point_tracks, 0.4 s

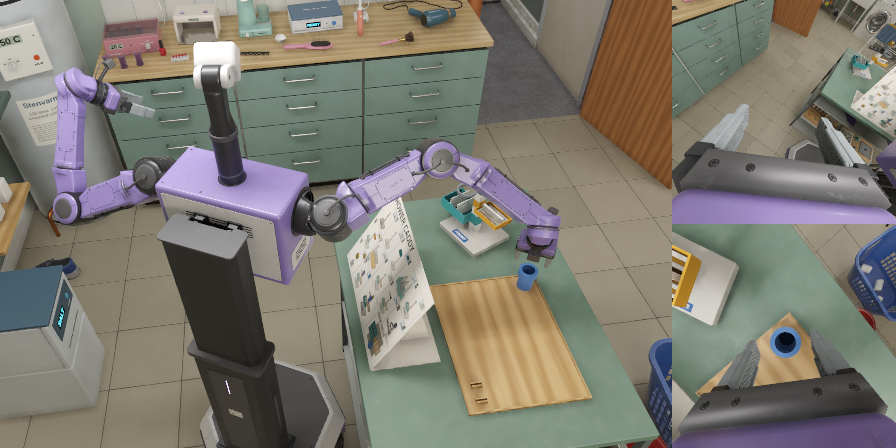R 558 96 1711, 16 44 88, 92 25 -29, 71. L -572 -348 1793, 70 15 70, 55 50 -67, 94. Base. Camera 1419, -3 -71 -70
0: (537.5, 239.3, 1.605)
1: (515.3, 252.7, 1.724)
2: (548.2, 261.2, 1.698)
10: (103.4, 93.7, 1.710)
11: (149.2, 113.0, 1.755)
12: (136.1, 98.8, 1.831)
base: (0.000, 0.000, 0.000)

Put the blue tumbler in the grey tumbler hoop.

0: (535.2, 246.6, 1.623)
1: (513.4, 259.4, 1.742)
2: (545.9, 267.9, 1.716)
